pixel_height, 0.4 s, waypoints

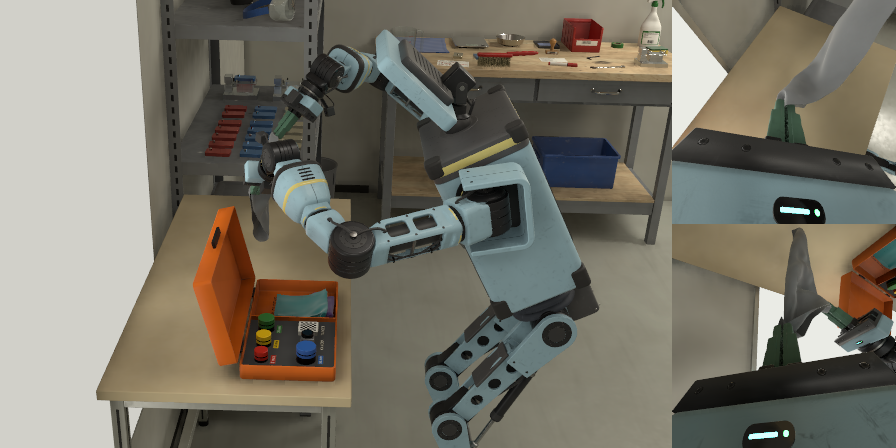R -132 739 2192, -59 73 -35, 62 14 -77, 2. L -181 837 2037, -34 68 65, 93 17 31, 2. Base. Camera 1052, 1 41 91, 100 -3 0

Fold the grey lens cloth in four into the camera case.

R282134306504477497501 L257182239492523499499 B500500500
